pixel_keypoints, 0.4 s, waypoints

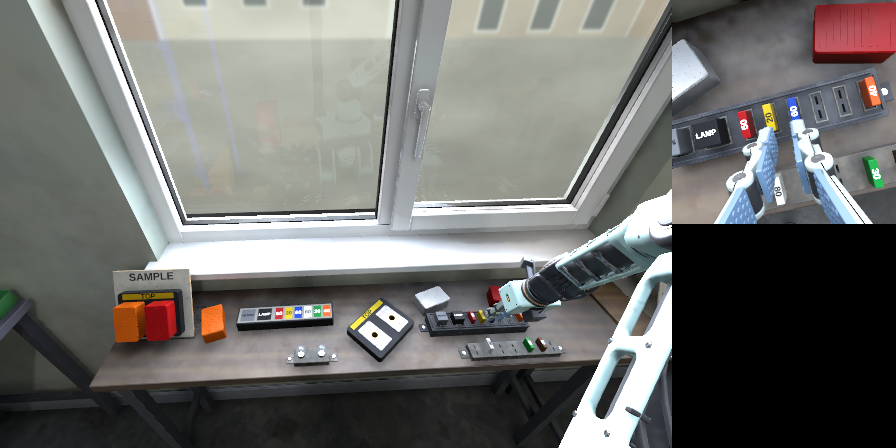R 434 246 808, -2 53 85, 100 -3 5, 16. Base. Camera 777, 0 -80 -60

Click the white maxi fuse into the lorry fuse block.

R672620498649661467660660467 B500500500
